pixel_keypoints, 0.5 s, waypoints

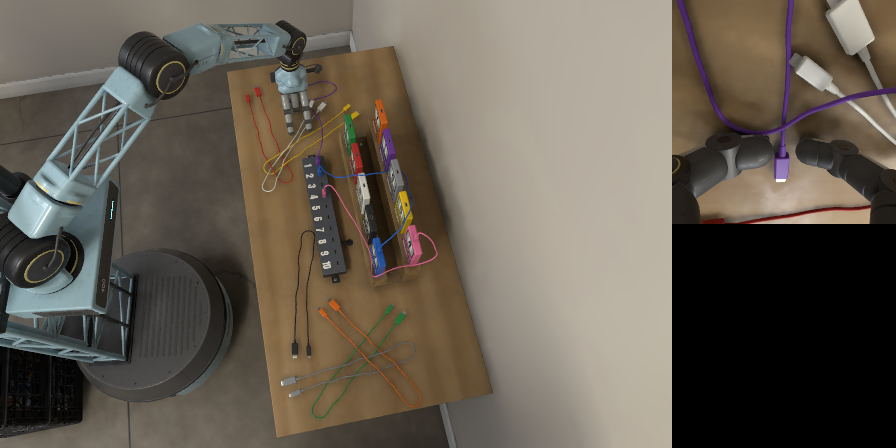R -147 -409 1667, -3 45 89, 24 87 -43, 18, tips 0 -21 157, 30 124 157, 0 20 160, -30 124 157. Base. Camera 1420, 0 -35 -94

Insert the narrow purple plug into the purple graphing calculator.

R455284501455316500457325503t500504501i500500501m500495500r500500500 B500500500
